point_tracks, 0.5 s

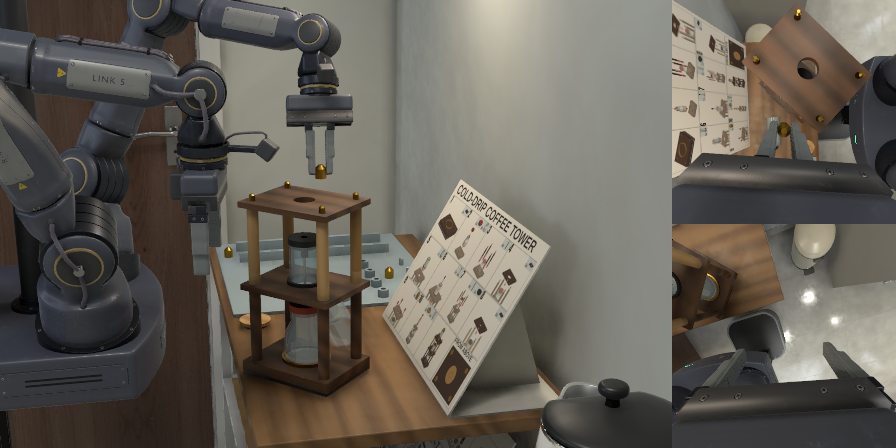R -175 38 1352, 1 96 29, -1 29 -96, 110. L -26 -96 1668, 3 100 -6, -100 2 -7, 18. Base. Camera 712, -1 -96 -28
0: (203.1, 165.1, 1.318)
1: (213.3, 236.4, 1.414)
2: (200.3, 266.1, 1.290)
10: (317.8, 96.1, 1.675)
11: (308.5, 166.6, 1.667)
12: (330.8, 166.2, 1.670)
base: (0.000, 0.000, 0.000)

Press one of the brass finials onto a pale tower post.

0: (203.5, 165.3, 1.317)
1: (213.5, 236.6, 1.414)
2: (200.6, 266.4, 1.289)
10: (347.5, 84.4, 1.583)
11: (341.9, 159.1, 1.574)
12: (359.8, 158.5, 1.577)
